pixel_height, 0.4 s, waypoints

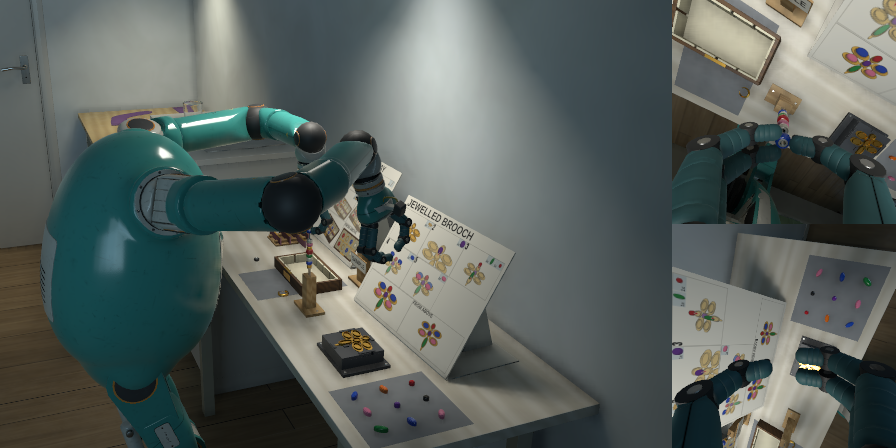R 123 577 1409, 33 94 6, -70 29 -65, 22, tips 0 -20 130, 12 19 131, -12 19 130. L -52 644 1706, 0 100 -1, 76 0 -65, 7, tips 0 14 129, 12 -10 130, -12 -10 130. Base. Camera 846, 1 34 94, 100 -2 0

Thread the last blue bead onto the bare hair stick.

R392254269500500500501t500500500i500499500m500500500 L309234197500500500499t500499500i500501500m500500500
